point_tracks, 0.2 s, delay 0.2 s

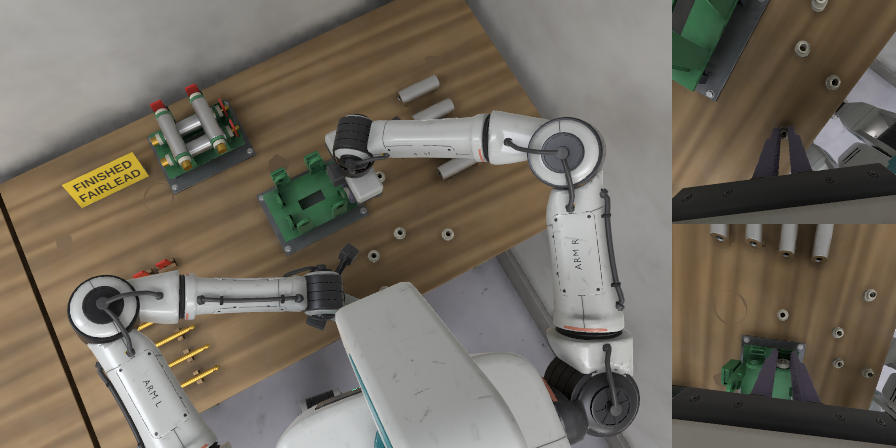R 31 -67 1110, 1 23 97, 46 87 -21, 23. L -20 166 1099, 0 24 97, 93 35 -9, 14. Base. Camera 1128, -1 -24 -97
0: (352.3, 168.5, 0.994)
1: (345.8, 179.3, 1.115)
2: (355.8, 197.9, 1.106)
10: (323.5, 302.4, 0.982)
11: (333.1, 312.1, 1.097)
12: (316.6, 305.7, 1.100)
base: (0.000, 0.000, 0.000)

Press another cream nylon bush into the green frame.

0: (353.3, 168.0, 0.994)
1: (345.5, 176.4, 1.116)
2: (358.2, 199.9, 1.105)
10: (315.9, 294.9, 0.948)
11: (327.2, 302.1, 1.063)
12: (317.3, 298.3, 1.066)
